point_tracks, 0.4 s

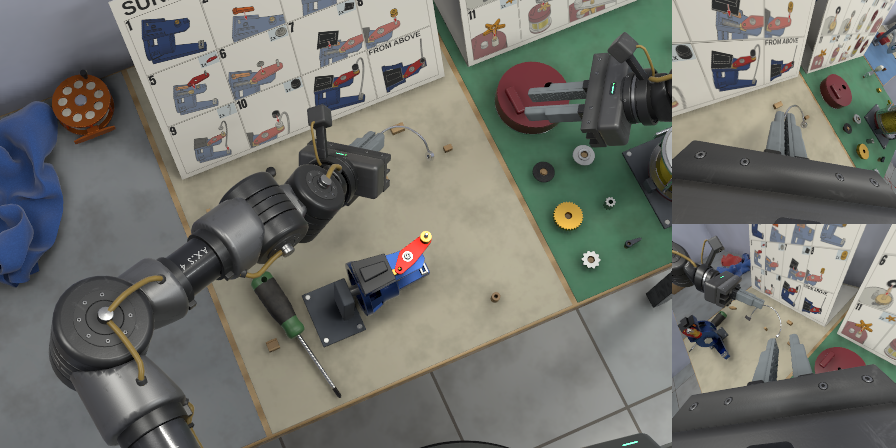R 262 -156 1311, -84 0 55, 24 -90 36, 17. L 51 -112 1379, 42 -42 80, 91 21 -36, 3. Base. Camera 1372, -1 -31 -95
0: (628.3, 97.3, 1.245)
1: (534.1, 115.6, 1.304)
2: (538.9, 90.9, 1.317)
10: (335.4, 174.7, 1.282)
11: (379.9, 142.4, 1.374)
12: (364.7, 139.4, 1.383)
base: (0.000, 0.000, 0.000)

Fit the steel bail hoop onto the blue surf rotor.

0: (558.8, 107.1, 1.260)
1: (463.6, 129.6, 1.284)
2: (463.4, 104.5, 1.300)
10: (303.3, 198.2, 1.235)
11: (365.6, 154.8, 1.305)
12: (353.9, 155.0, 1.318)
base: (0.000, 0.000, -0.001)
